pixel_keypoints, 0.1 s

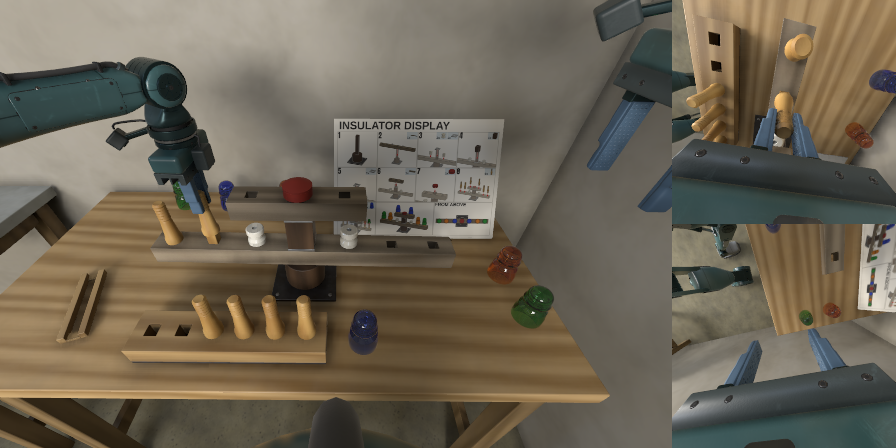R 297 -47 297, 0 76 65, 1 -65 76, 66. L -255 -41 550, 0 76 65, 5 -65 76, 21. Base. Head 0 40. Camera 532, 0 -77 -64

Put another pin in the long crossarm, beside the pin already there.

R878223501 L346394527371471519364487528 B500500500 E501501
